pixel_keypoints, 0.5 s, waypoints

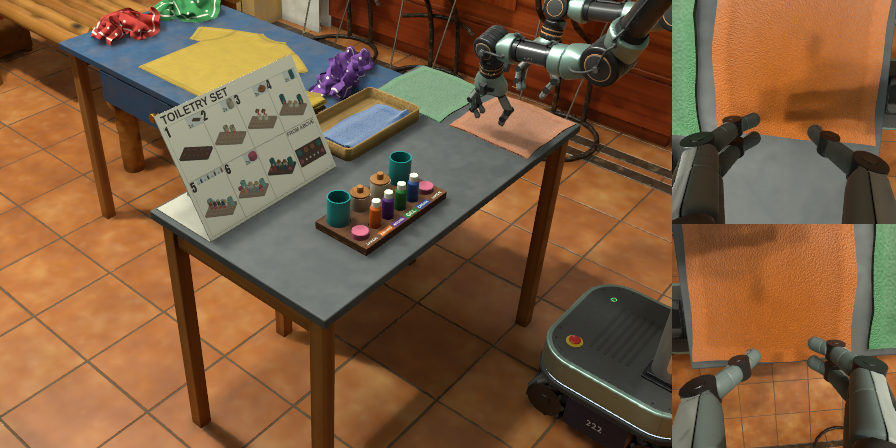R 552 -378 2266, -21 87 45, -74 -44 51, 52, tips 0 -35 145, 12 34 147, -12 34 146. L 411 -288 2145, 13 65 75, 74 45 -51, 52, tips 0 35 145, 12 -34 146, -12 -34 146. Base. Camera 1117, 1 -80 -60

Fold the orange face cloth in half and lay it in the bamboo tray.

R704259510703327510679312512t500500500i500500500m500501500 L652306514663367512638350514t500500500i500500500m500499500 B500500500
